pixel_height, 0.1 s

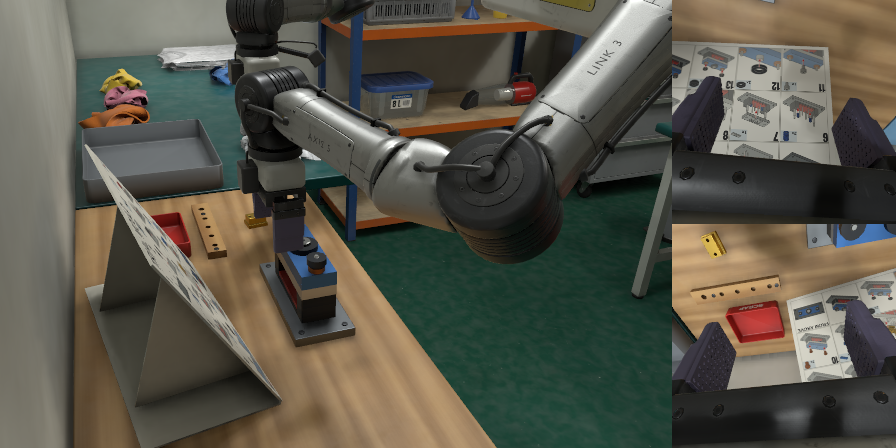R -126 345 1080, 0 100 0, 35 0 -94, 94. L -72 402 774, 0 100 0, 35 0 -94, 94. Base. Camera 633, 1 46 89, 100 -2 0

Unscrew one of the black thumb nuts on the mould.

R258111289500500500500 L276222231500500500500 B499464515
